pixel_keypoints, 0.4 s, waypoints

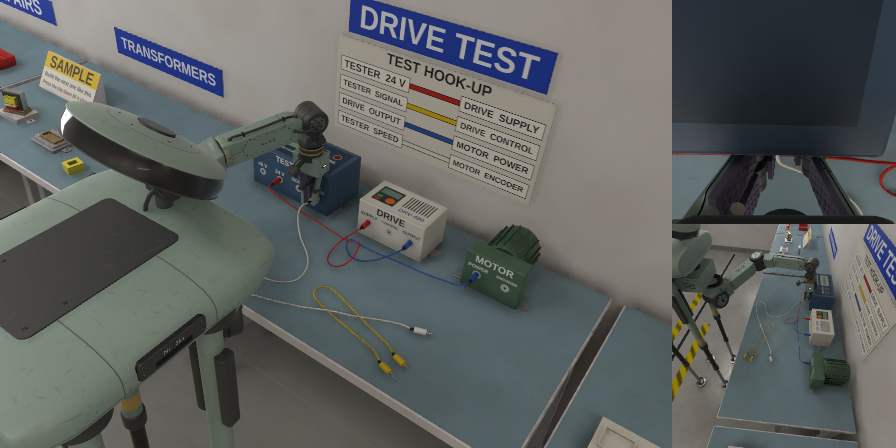R -67 -72 1730, -2 77 63, 81 39 -44, 12. Base. Camera 1053, 5 -80 -60

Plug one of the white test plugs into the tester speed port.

R474404499468455501480463498 B500500500
